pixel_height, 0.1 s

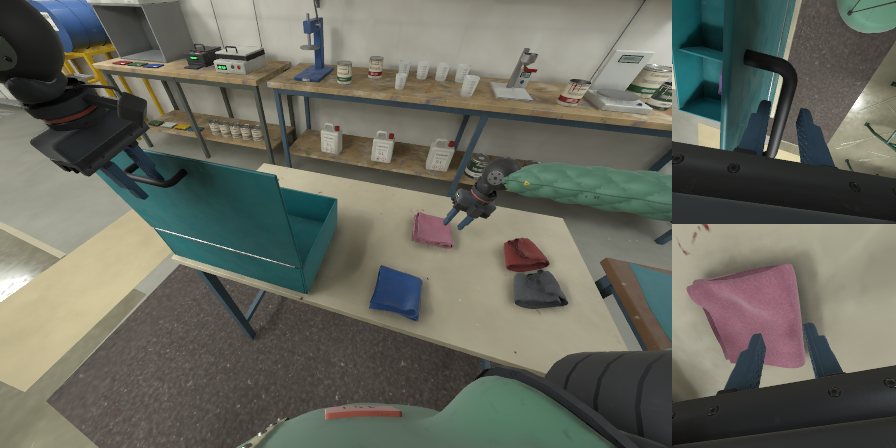R 395 568 546, -25 97 5, 95 25 -19, 42. L -324 242 328, 5 99 16, -30 16 -94, 29. Base. Head -12 46. Camera 628, 0 72 69, 100 0 0

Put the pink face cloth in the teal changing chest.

R452223061 L146183386 B500500500 E500500
